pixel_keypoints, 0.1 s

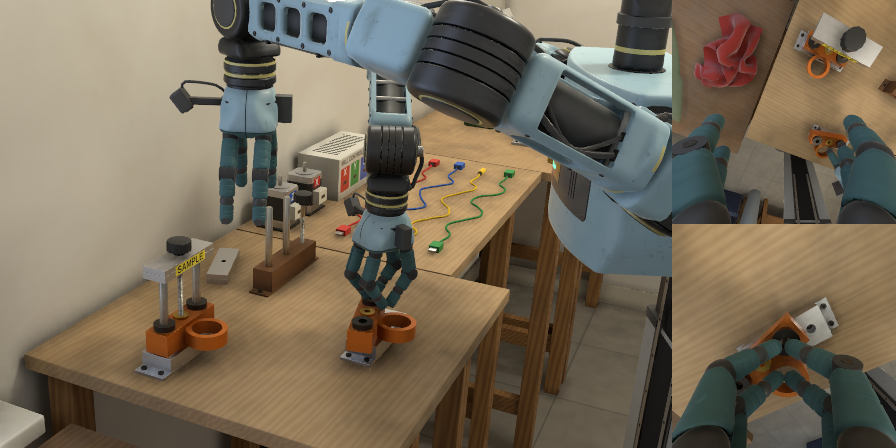R 63 104 1274, -5 93 37, 82 -17 54, 2, tips 18 -10 129, 19 9 129, -19 8 130, -19 -8 130. L -104 -35 1048, -4 93 36, 3 -36 93, 112, tips 19 66 131, 19 -66 131, -19 -66 131, -19 66 131. Base. Camera 1477, 4 -93 -36

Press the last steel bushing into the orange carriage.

R546503505537619505546615503t500510496i500484493m500485492r500516491 L412309500419430500404484500 B500500500
